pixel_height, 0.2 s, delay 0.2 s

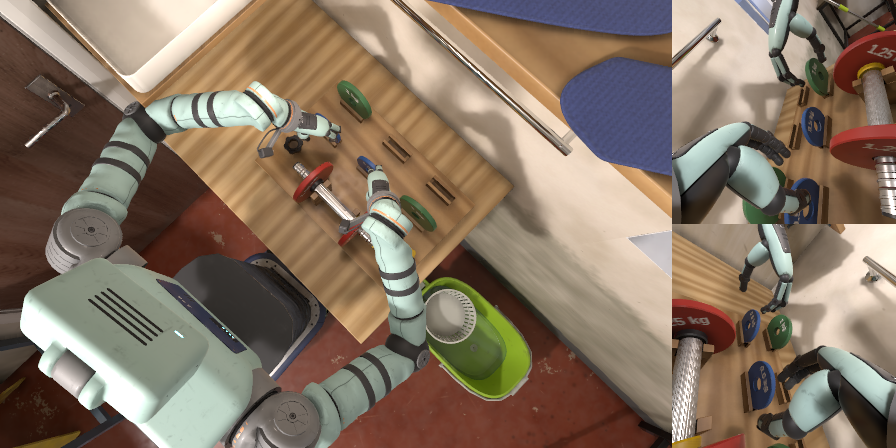R 71 902 207, -1 100 5, 3 -5 100, 42, tips 13 12 104, 17 67 106, 3 67 106. L -51 901 330, 5 100 7, -100 5 -2, 41, tips 13 -13 104, 18 -67 105, 3 -67 105. Base. Camera 1067, -1 99 14, 100 1 0

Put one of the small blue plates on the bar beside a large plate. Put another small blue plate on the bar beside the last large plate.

R374180161499530513501t500500500i500500500m500500500 L318126161491469502501t500500500i500500500 B500500500
